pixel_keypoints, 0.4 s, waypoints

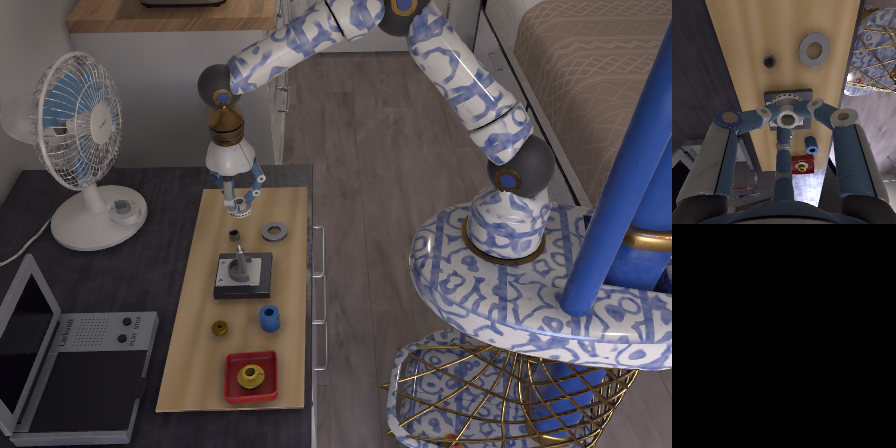R -195 -47 1155, 0 72 69, 84 38 -39, 21, tips 0 -14 145, 19 11 146, -18 10 146. Base. Camera 911, -1 -73 -69

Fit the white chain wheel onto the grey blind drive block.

R392436456395506457406514461t500506498i493496497m509495496 B500500500
